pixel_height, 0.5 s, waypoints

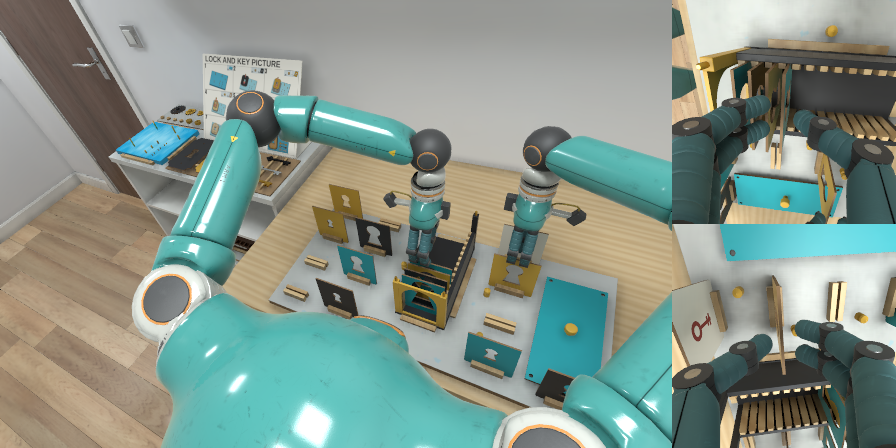R 267 648 504, -5 99 -9, -47 -10 -87, 18, tips 0 -18 145, 12 17 146, -12 17 146. L 83 634 520, -4 99 -10, 47 10 88, 19, tips 0 17 145, 12 -19 147, -12 -19 147. Base. Camera 798, -11 71 70, 99 16 0

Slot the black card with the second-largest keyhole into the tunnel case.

R519252149500500500499t500499500i500500500m500500500 L369210163500500500499t500501500i500501500m500503500 B500500500
